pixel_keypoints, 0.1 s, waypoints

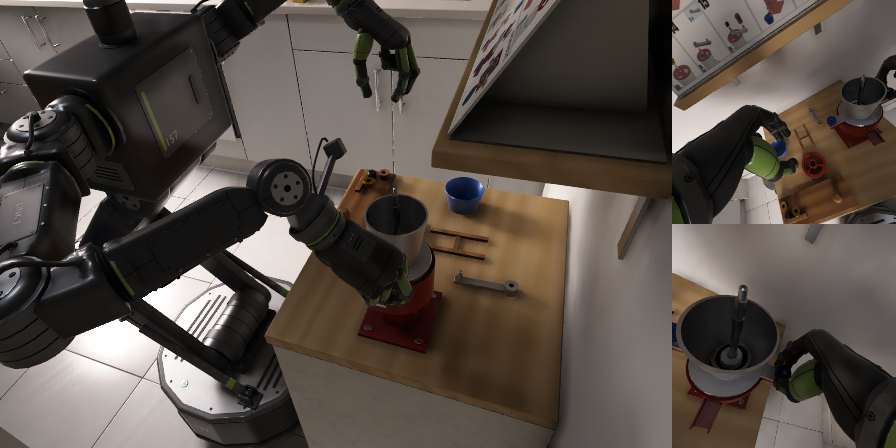R 66 91 654, 18 61 77, 87 26 -41, 14, tips 13 30 124, 24 56 124, 5 63 125, -10 43 56, -22 42 51. L 77 -221 763, 3 83 55, -93 -18 32, 35, tips 15 -21 124, 24 -72 125, 6 -72 125, -10 -40 66, -21 -39 59. Base. Camera 686, -10 -73 -68

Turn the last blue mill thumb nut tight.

R535520500538591495551597505t513536483i497487494m500479489r500500500l500500500 L546184499527299501562303498t500500500i500500500m500500500r500500500l500500500 B500500500
